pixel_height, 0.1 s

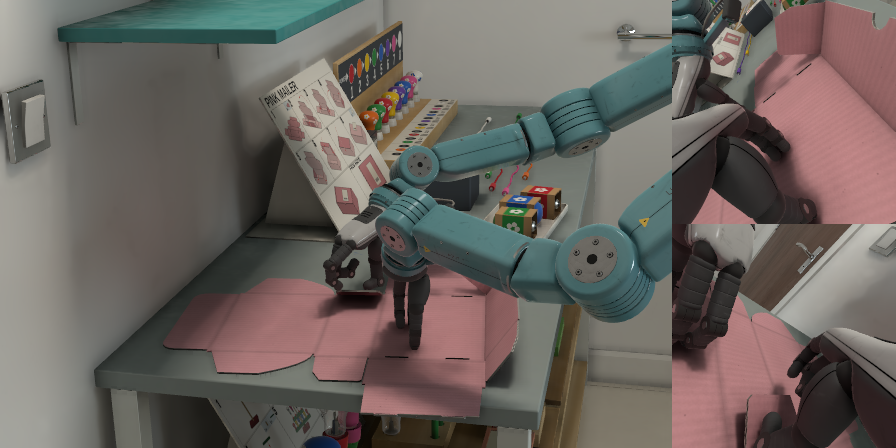R 4 622 1599, -21 96 -18, -72 -27 -64, 30, tips 17 16 107, 16 77 108, 6 43 74. L 88 636 1482, -1 100 0, 6 0 -100, 59, tips 16 -10 124, 21 -84 125, 4 -83 125. Base. Camera 653, -1 30 95, 100 3 0

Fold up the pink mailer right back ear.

R349299021500500500501t499499500i500500499m500500500 L412336006500500499501t500498500i499500501m500495501 B500500500
